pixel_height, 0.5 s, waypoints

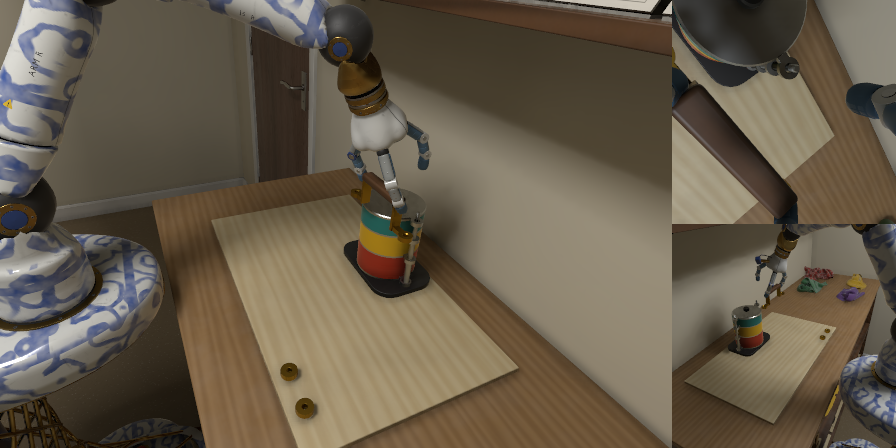R 119 306 621, 41 89 19, 77 -23 -59, 109, tips 0 -70 147, 44 25 147, -57 35 147. Base. Camera 589, 3 54 84, 100 -5 0

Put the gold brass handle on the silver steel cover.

R411156279501500498487t500504501i504503500m504492501 B500500500
